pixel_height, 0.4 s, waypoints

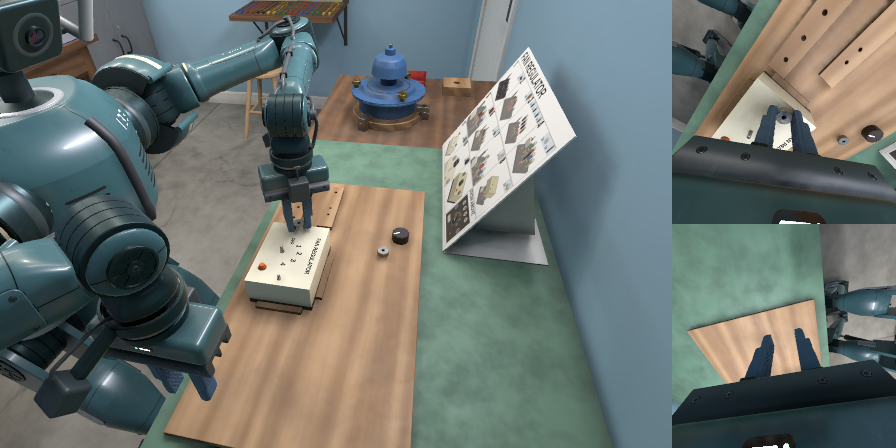R -171 406 214, 0 100 0, -98 0 22, 30. L -81 466 553, -1 100 -2, 96 1 30, 21. Base. Camera 548, -2 65 76, 100 3 0

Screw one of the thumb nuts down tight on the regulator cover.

R190382141500500500500 L298221082500547499496 B500500500
